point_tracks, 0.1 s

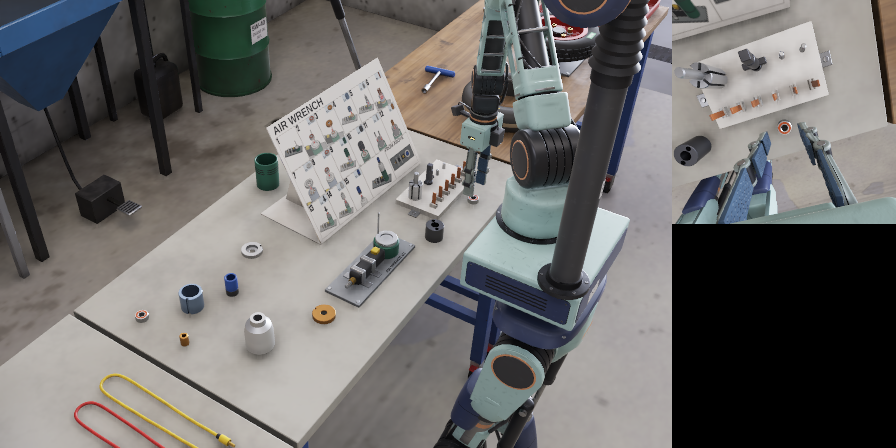R 341 -103 1945, 1 78 63, 60 -51 62, 50. Base. Camera 2029, -1 -78 -63
0: (479.3, 139.7, 1.870)
1: (467.1, 187.8, 1.923)
2: (481.2, 174.3, 1.967)
base: (0.000, 0.000, 0.000)

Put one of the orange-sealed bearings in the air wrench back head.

0: (479.2, 141.1, 1.872)
1: (466.9, 189.1, 1.926)
2: (481.0, 175.6, 1.969)
